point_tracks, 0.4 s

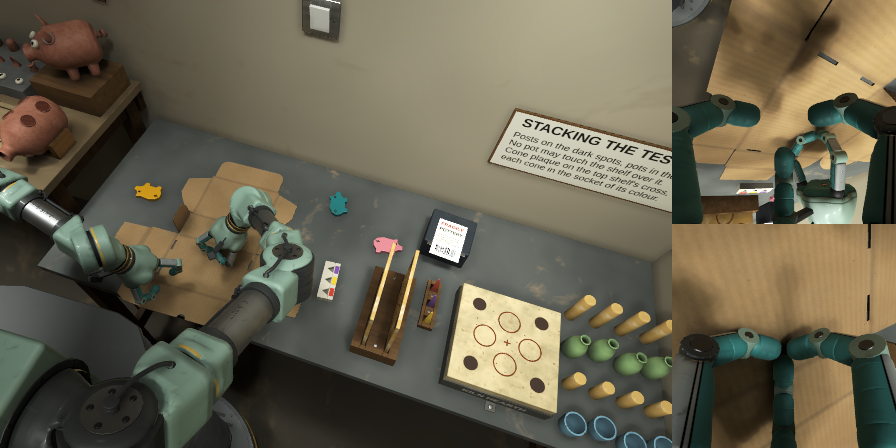R -320 75 1155, -54 50 68, -51 -84 21, 7, tips 0 -12 133, 10 6 133, -10 5 133. L -411 125 1041, 18 33 93, -70 -62 35, 44, tips 0 30 133, 26 -15 133, -26 -15 133. Base. Camera 1034, 6 -54 -84
0: (230.8, 229.3, 1.074)
1: (215.7, 256.0, 1.152)
2: (211.1, 247.3, 1.158)
3: (0.000, -0.012, 0.133)
4: (0.010, 0.006, 0.133)
5: (-0.010, 0.005, 0.133)
10: (130.8, 263.2, 0.930)
11: (154.1, 266.8, 1.052)
12: (169.2, 284.8, 1.029)
13: (0.000, 0.030, 0.133)
14: (0.026, -0.015, 0.133)
15: (-0.026, -0.015, 0.133)
base: (0.000, 0.000, 0.000)

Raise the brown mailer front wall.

0: (231.3, 233.2, 1.085)
1: (217.5, 262.2, 1.161)
2: (210.0, 248.4, 1.170)
3: (0.000, -0.021, 0.140)
4: (0.010, 0.006, 0.132)
5: (-0.023, 0.012, 0.140)
10: (132.1, 308.3, 0.931)
11: (156.8, 295.9, 1.055)
12: (173.5, 314.9, 1.040)
14: (0.026, -0.016, 0.133)
15: (-0.026, -0.016, 0.133)
